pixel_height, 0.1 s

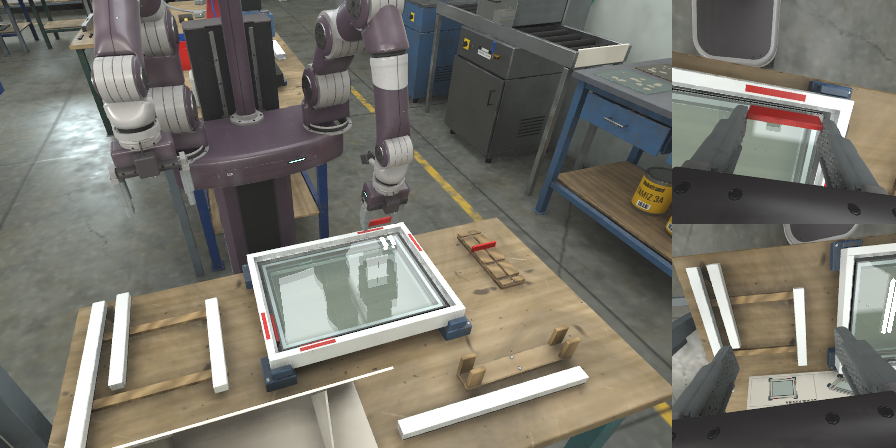R -324 431 626, 0 100 0, 92 0 39, 94. L 98 617 811, -6 97 24, 95 -1 30, 69. Base. Camera 741, -1 61 79, 100 1 0

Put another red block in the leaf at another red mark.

R160202310500500500500 L374223112500500501490 B500500500
